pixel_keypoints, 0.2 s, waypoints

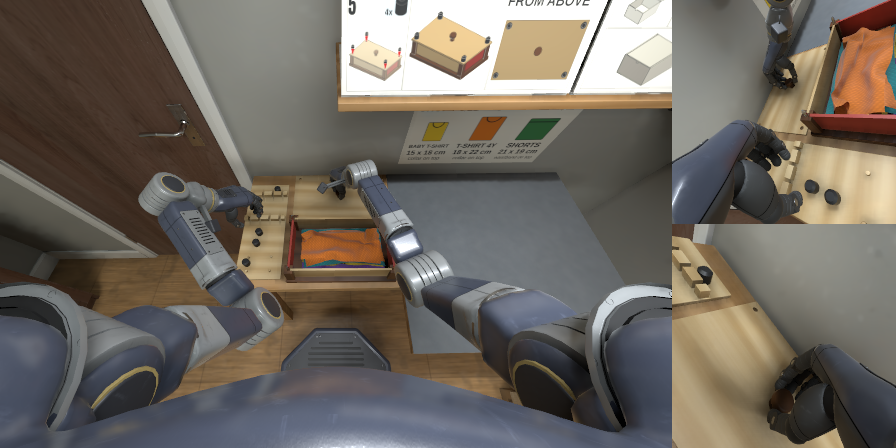R 9 -112 863, 1 49 87, -39 -80 46, 25, tips 15 26 124, 21 65 126, 4 68 125, -13 63 122, -28 66 109. L -249 -15 696, 0 49 87, -72 61 -35, 40, tips 15 -20 125, 21 -74 125, 4 -74 125, -13 -75 122, -28 -77 109. Base. Head 0 60. Camera 724, 0 -50 -87

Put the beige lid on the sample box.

R502417500503456505500448495t502525491i499484494m501490497r500496500l500496500 L398453500403502498422480502t500500500i500500500m500500500r500500500l500500500 B500500500
